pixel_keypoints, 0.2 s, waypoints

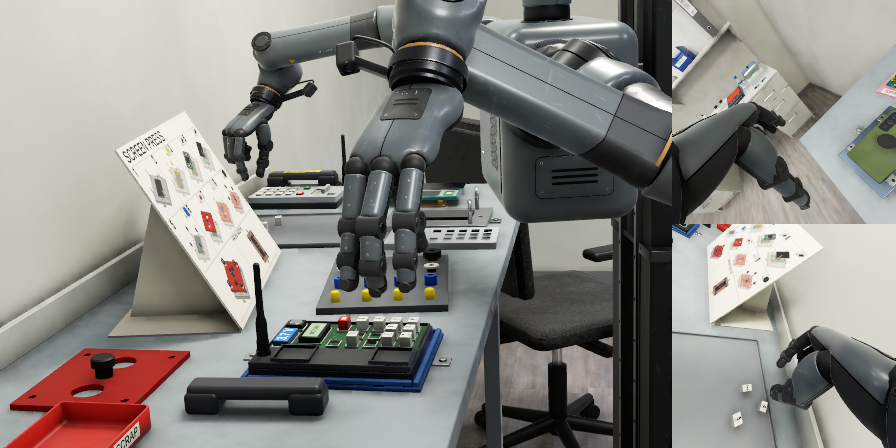R -166 -102 1976, 4 98 18, -73 15 -67, 15, tips 17 25 123, 25 68 125, 6 44 74, -13 40 66. L 45 25 811, 8 98 21, 41 -22 88, 96, tips 17 13 122, 29 -106 123, 6 -107 125, -18 -107 121. Base. Camera 460, -6 -97 -23

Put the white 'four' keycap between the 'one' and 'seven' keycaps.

R408342517417431516405434519t500500500i501500500m500499499r500500500 L544321500t500500500 B500500500
